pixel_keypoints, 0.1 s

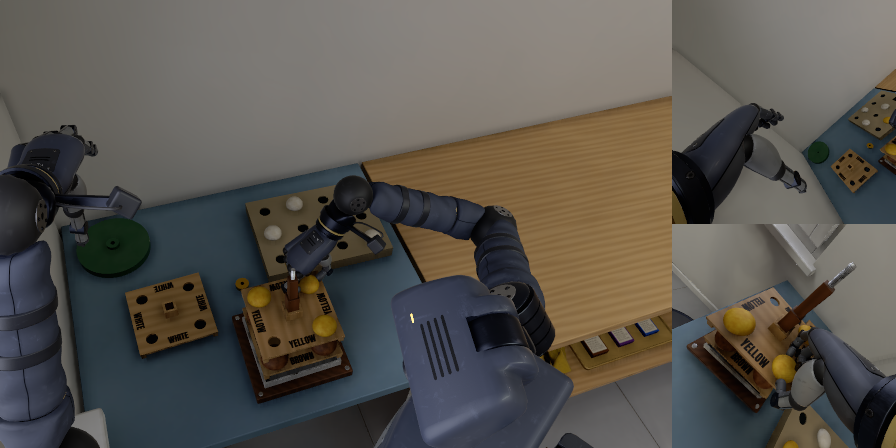R -57 125 1284, -6 64 77, -81 41 -41, 24, tips 16 20 107, 17 73 107, 6 45 63, -10 43 56, -22 42 51. L -312 -40 796, -10 34 93, 8 94 -34, 96, tips 15 12 123, 21 -106 124, 4 -106 125, -13 -107 122, -28 -104 102. Base. Camera 1199, 7 -64 -77

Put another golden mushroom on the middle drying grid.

R473535498t501499500i500501500m500500500r500499500l500499500 L219385500
